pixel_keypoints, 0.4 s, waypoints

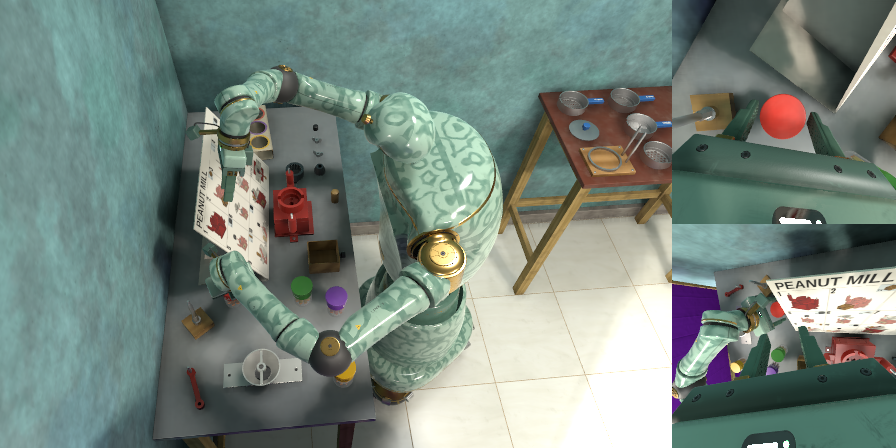R -250 -78 1191, -22 79 57, -27 -61 74, 40. L -271 165 1343, -17 29 94, 89 -36 28, 69. Base. Camera 1259, 1 -59 -81

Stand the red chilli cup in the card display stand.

R396380500 L394580501410584500381603502 B500500500
